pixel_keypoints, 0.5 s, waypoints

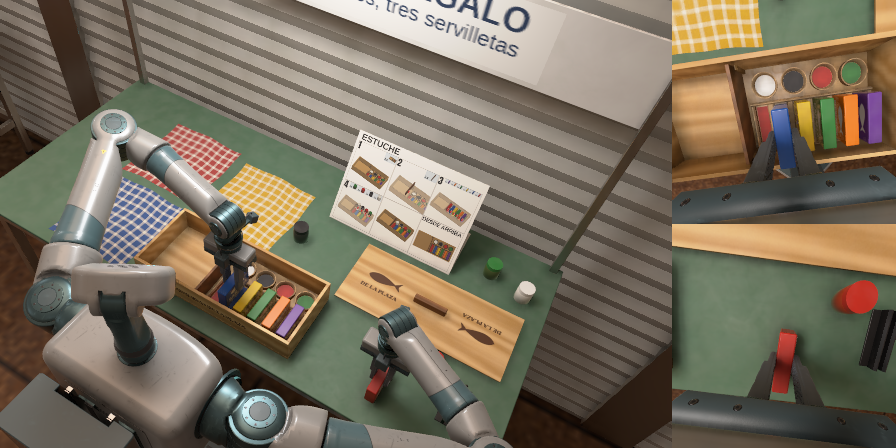R 113 389 1438, -9 64 77, 86 44 -27, 27. L -277 156 1521, -8 64 77, 87 42 -26, 27. Base. Camera 1390, 8 -64 -77

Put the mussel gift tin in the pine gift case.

R551694501536721500550732501 L394549506403592506391583505 B500500500
